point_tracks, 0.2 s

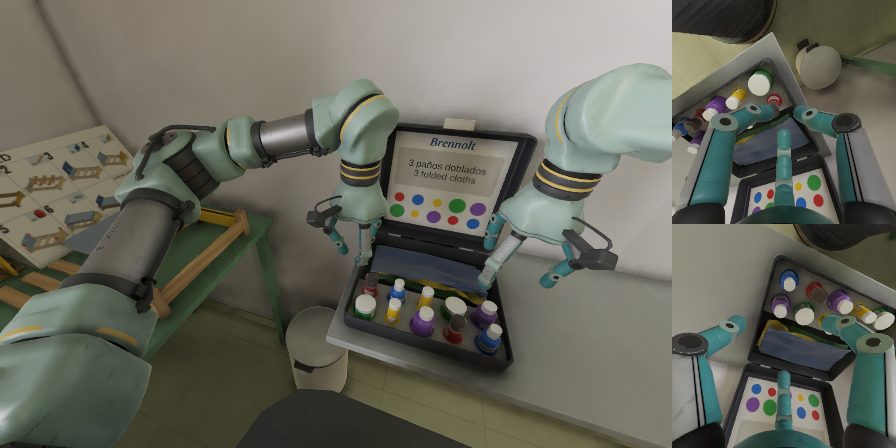R 279 70 418, 0 77 64, -88 -30 36, 94, tips 0 -55 147, 47 28 147, -47 27 147. L 37 50 484, 1 80 59, -95 -17 24, 27, tips 0 21 146, 19 -11 146, -18 -10 146. Base. Head 20 36. Camera 479, 0 -81 -59
0: (545.0, 206.0, 0.341)
1: (547.9, 279.2, 0.397)
2: (469.0, 253.8, 0.439)
3: (0.000, -0.055, 0.147)
4: (0.047, 0.028, 0.147)
5: (-0.047, 0.027, 0.147)
10: (357.7, 193.9, 0.413)
11: (342.8, 247.0, 0.490)
12: (366.9, 252.0, 0.478)
13: (0.000, 0.021, 0.146)
14: (0.019, -0.011, 0.146)
15: (-0.018, -0.010, 0.146)
base: (0.000, 0.000, 0.000)
head: (0.349, 0.629)

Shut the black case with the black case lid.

0: (541.9, 183.6, 0.334)
1: (542.1, 262.2, 0.391)
2: (465.1, 228.8, 0.444)
4: (0.049, 0.028, 0.147)
5: (-0.048, 0.028, 0.147)
10: (344.1, 191.8, 0.415)
11: (331.3, 245.3, 0.491)
12: (355.1, 249.7, 0.481)
15: (-0.019, -0.011, 0.146)
